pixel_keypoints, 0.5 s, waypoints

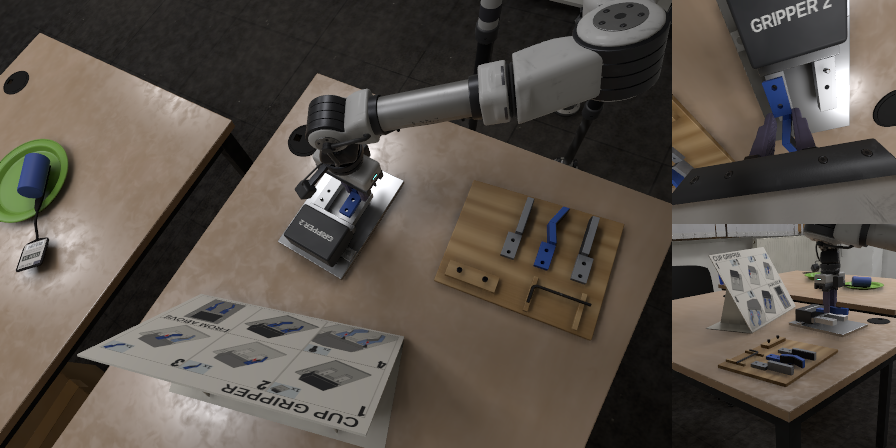R 42 -64 838, 23 36 90, -79 -47 39, 23. Camera 821, -21 -37 -90

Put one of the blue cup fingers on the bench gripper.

R509404505526453510517445499
